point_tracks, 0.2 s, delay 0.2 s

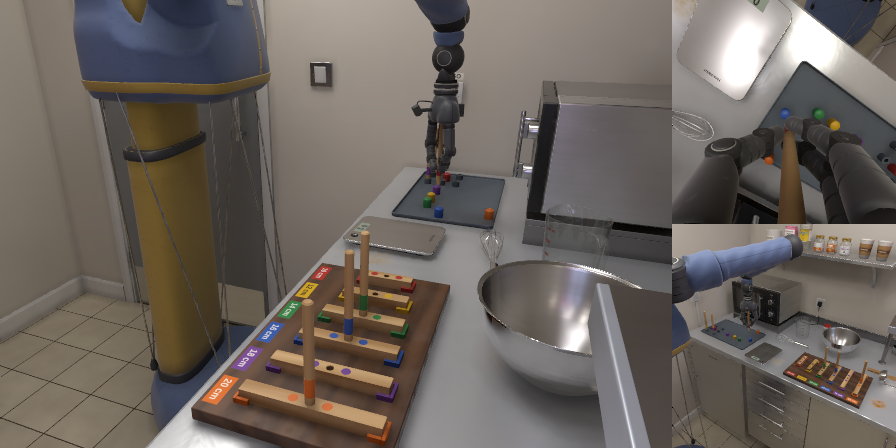R 272 -156 1303, 1 93 36, -16 -35 92, 0, tips 0 -10 176, 15 10 178, -15 7 176. Base. Camera 498, 0 -93 -38
0: (443.0, 116.5, 1.260)
1: (441.1, 164.1, 1.294)
2: (438.4, 162.2, 1.312)
3: (0.000, -0.010, 0.176)
4: (0.015, 0.010, 0.178)
5: (-0.015, 0.007, 0.176)
base: (0.000, 0.000, 0.000)

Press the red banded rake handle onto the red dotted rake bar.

0: (433.5, 123.7, 1.173)
1: (431.8, 174.6, 1.205)
2: (429.1, 172.5, 1.224)
3: (0.000, -0.004, 0.173)
4: (0.015, 0.005, 0.175)
5: (-0.015, 0.005, 0.175)
